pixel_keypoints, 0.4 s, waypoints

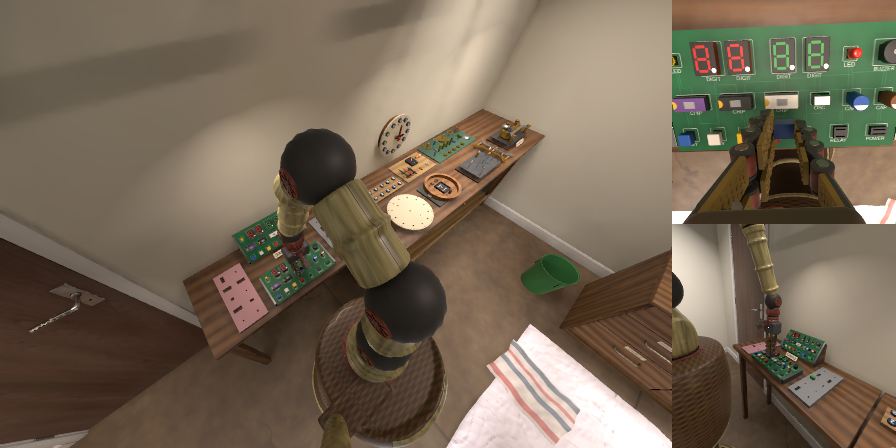R -148 184 936, -2 59 80, 78 -50 38, 20. Base. Camera 959, 0 -59 -81

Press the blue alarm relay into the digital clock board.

R479537533479561532484556527 B500499500
